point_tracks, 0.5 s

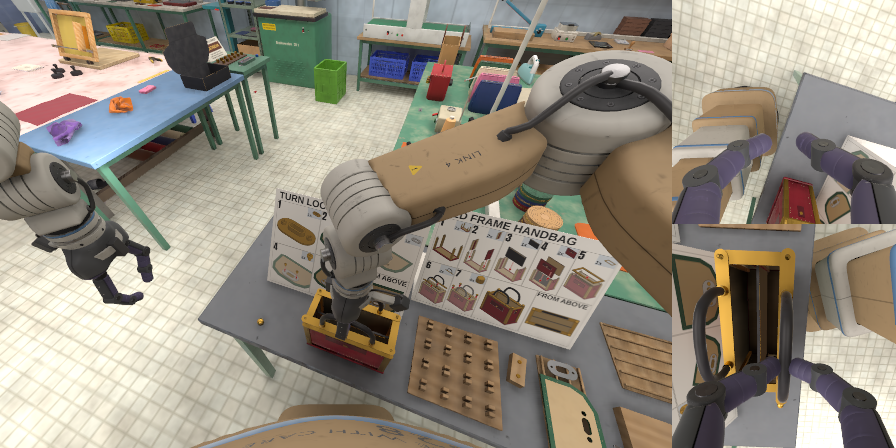R 23 182 488, 0 66 75, -34 70 -62, 5, tips 0 -10 145, 0 11 146. L -362 114 476, 0 67 74, 0 -74 67, 20, tips 0 18 146, 0 -18 147. Base. Head 0 48. Camera 731, 1 -67 -75
0: (350.3, 289.1, 0.398)
1: (349.2, 312.7, 0.495)
2: (345.1, 324.8, 0.480)
3: (0.000, -0.010, 0.145)
4: (0.000, 0.011, 0.146)
10: (95.6, 244.9, 0.387)
11: (145.6, 274.9, 0.489)
12: (134.6, 294.2, 0.462)
13: (0.000, 0.018, 0.146)
14: (0.000, -0.018, 0.147)
base: (0.000, 0.000, 0.000)
head: (0.000, 0.837)

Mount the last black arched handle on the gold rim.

0: (354.7, 289.5, 0.397)
1: (352.0, 314.2, 0.493)
2: (348.7, 324.0, 0.481)
3: (0.000, 0.008, 0.136)
4: (0.000, -0.016, 0.131)
10: (98.8, 244.4, 0.385)
11: (147.9, 274.6, 0.487)
12: (137.1, 293.9, 0.460)
13: (0.000, 0.019, 0.146)
14: (0.000, -0.019, 0.147)
base: (0.000, 0.005, 0.001)
